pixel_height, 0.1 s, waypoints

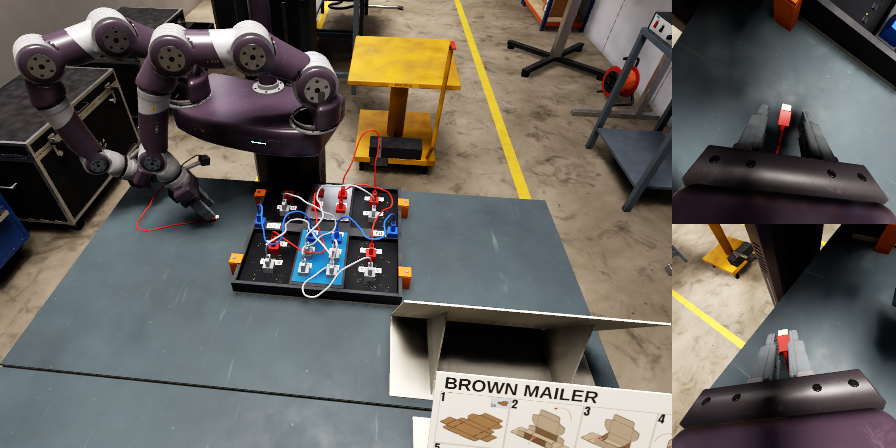R -506 795 1032, 62 65 45, 59 0 -81, 17. L -363 798 897, 40 91 13, 29 0 -96, 44. Base. Camera 837, 0 69 72, 100 0 0

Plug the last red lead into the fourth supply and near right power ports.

R171179042499499500483 L209209035500500501500 B500499500
